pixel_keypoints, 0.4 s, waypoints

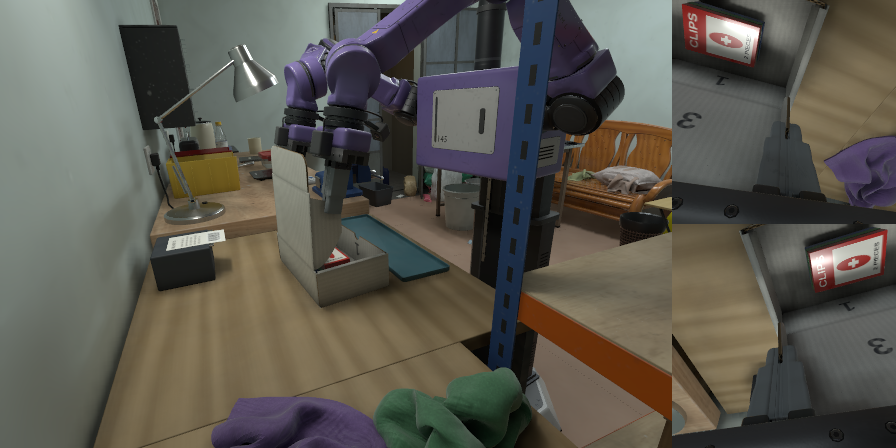R -93 -83 752, -16 96 25, 36 29 -89, 2. L -7 -30 582, -15 97 21, 51 26 -82, 2. Base. Camera 340, -6 -94 -33

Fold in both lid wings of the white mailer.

R496377558470450524472452532 L546392573517488540512485532 B500500500
